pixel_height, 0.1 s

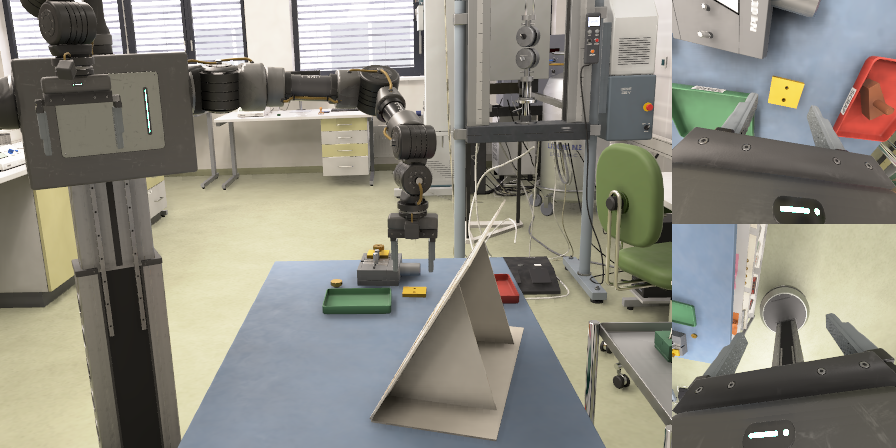R -455 149 1216, 0 100 0, -91 0 -42, 110. L 157 495 1502, -1 100 1, 99 1 -16, 70. Base. Camera 562, -1 25 97, 100 4 0

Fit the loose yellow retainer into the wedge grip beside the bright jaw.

R084144413 L413271052499500499500 B500500500
